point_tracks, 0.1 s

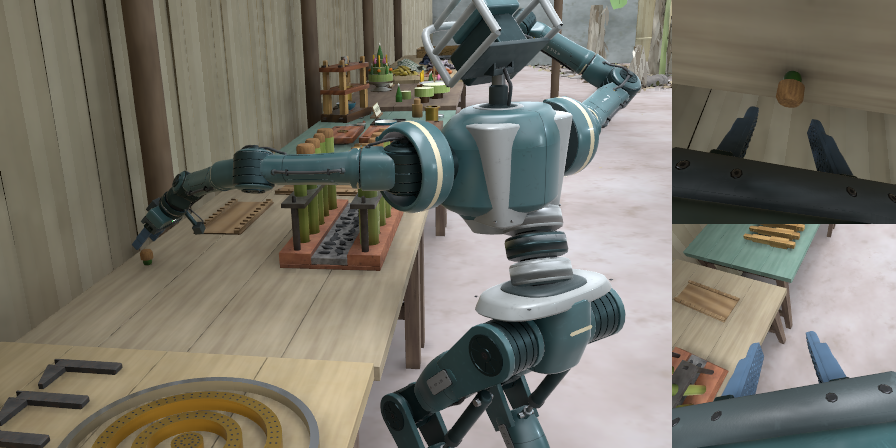R 452 -434 2026, -18 45 87, 93 -21 29, 50. L -482 40 1777, -62 63 47, -37 29 -88, 58. Base. Camera 1350, -5 -95 -30
0: (507.5, 45.2, 1.921)
1: (480.6, 74.9, 2.015)
2: (501.7, 71.4, 2.036)
10: (169.0, 208.7, 1.721)
11: (135.3, 243.7, 1.743)
12: (154.1, 234.1, 1.811)
base: (0.000, 0.000, 0.000)

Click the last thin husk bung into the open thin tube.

10: (169.8, 215.1, 1.724)
11: (136.2, 249.9, 1.747)
12: (155.0, 240.0, 1.815)
